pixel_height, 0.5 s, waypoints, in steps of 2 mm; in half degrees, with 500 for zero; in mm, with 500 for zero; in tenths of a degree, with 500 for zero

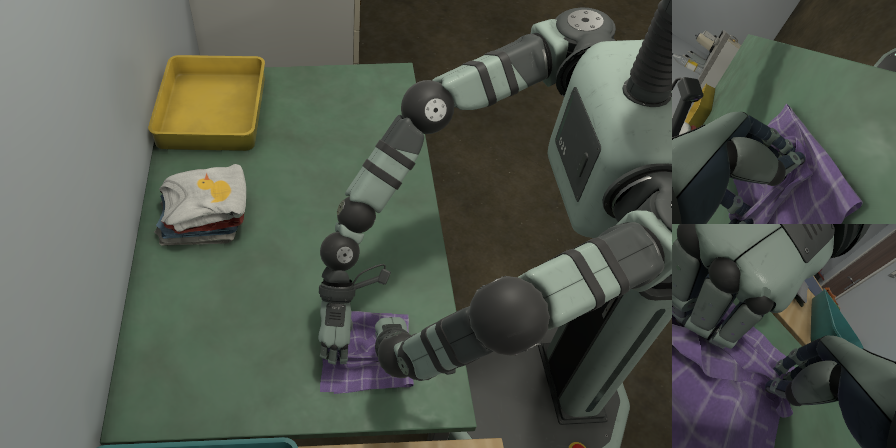R 0 1120 573, -2 99 -13, -10 -13 -99, 0, tips 15 35 105, 19 48 105, 2 43 106, -11 39 102. L 101 1119 580, -1 100 0, 4 0 -100, 0, tips 20 -35 103, 17 -44 105, 3 -36 104, -11 -38 102. Base. Camera 1920, -1 79 62, 100 1 0

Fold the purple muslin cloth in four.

R339356400500500500529t498482500i499514500m501518499r500521500 L394353400500500500526t492518502i500483500m500478501r500479500 B500500500
